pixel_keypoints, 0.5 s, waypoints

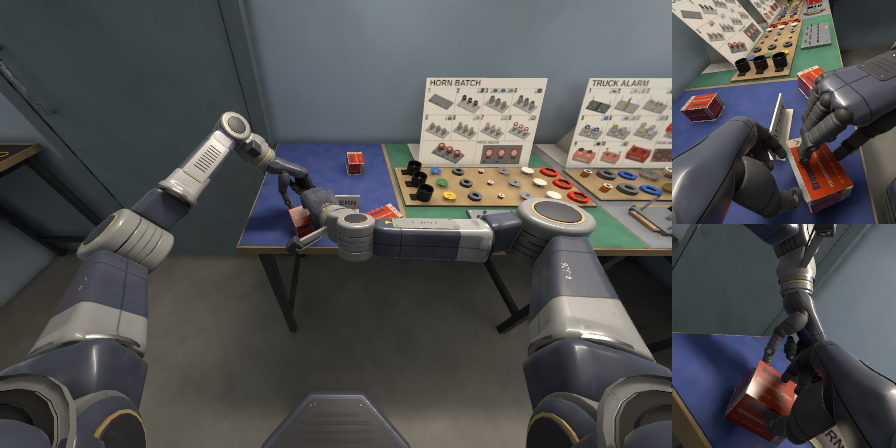R -72 -24 597, -24 25 94, -39 -91 15, 26, tips 15 19 124, 15 75 125, 6 44 74, -10 40 66, -21 39 59. L -98 -60 627, 17 88 43, -89 33 -31, 25, tips 15 -19 125, 15 -75 125, 6 -43 74, -10 -41 66, -21 -39 60. Base. Head 0 46. Camera 471, 0 -70 -72

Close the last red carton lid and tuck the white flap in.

R480467515475500512469478512t500500500i501500500m500499500r500500500l500501500 L452397512454466509472458513t500500499i501500500m500500500r500500500l500500500 B500500500 E501500
